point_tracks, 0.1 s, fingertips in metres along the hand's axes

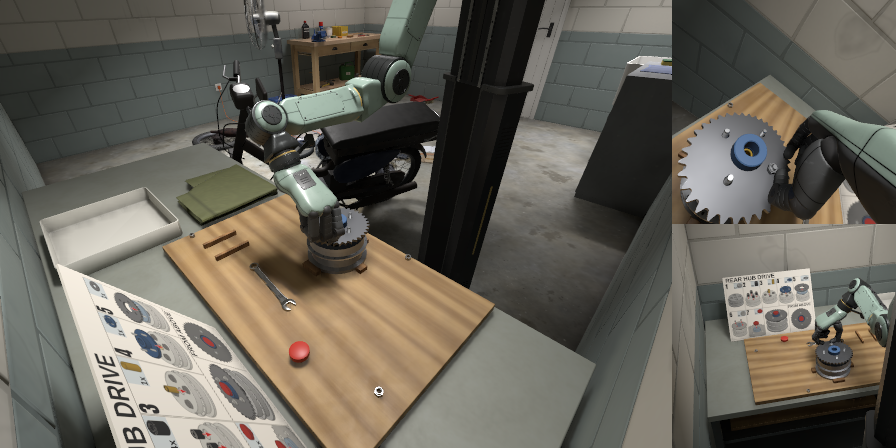R -34 30 711, 4 84 55, 68 38 -63, 9, tips 24 36 129, 24 75 130, 8 52 89, -13 49 80. Base. Camera 534, -2 -83 -56
0: (315.7, 187.7, 0.645)
1: (315.2, 234.3, 0.720)
2: (323.8, 239.7, 0.702)
3 thumb: (0.024, 0.036, 0.129)
4 index: (0.024, 0.075, 0.130)
5 middle: (0.008, 0.052, 0.089)
6 ring: (-0.013, 0.049, 0.080)
base: (0.000, 0.000, 0.000)

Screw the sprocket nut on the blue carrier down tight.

0: (318.6, 185.0, 0.654)
1: (317.9, 231.5, 0.728)
2: (326.2, 236.7, 0.710)
3 thumb: (0.021, 0.037, 0.128)
4 index: (0.024, 0.076, 0.131)
5 middle: (0.008, 0.052, 0.090)
